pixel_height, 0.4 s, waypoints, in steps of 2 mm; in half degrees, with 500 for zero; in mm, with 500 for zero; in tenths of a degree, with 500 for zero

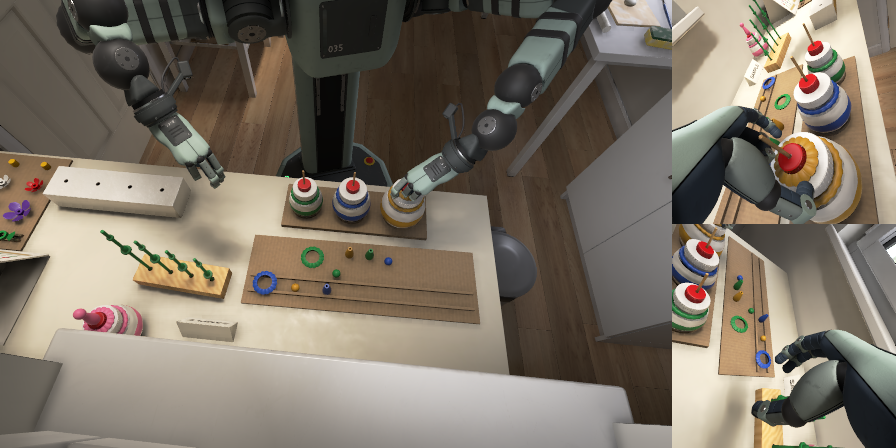R -225 519 382, 1 100 -1, 71 -1 -70, 45, tips 12 11 105, 20 68 105, 5 68 105, -8 34 55. L 167 606 407, -12 97 19, 84 0 54, 38, tips 13 -5 95, 13 -74 96, 5 -36 60, -8 -34 53. Base. Camera 1478, 2 88 47, 100 -2 0

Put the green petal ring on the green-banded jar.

R206170480500500500501t500500500i500500500m500501500r500500500 L411181449t500500501i500500501m500500502r500500502 B500500500
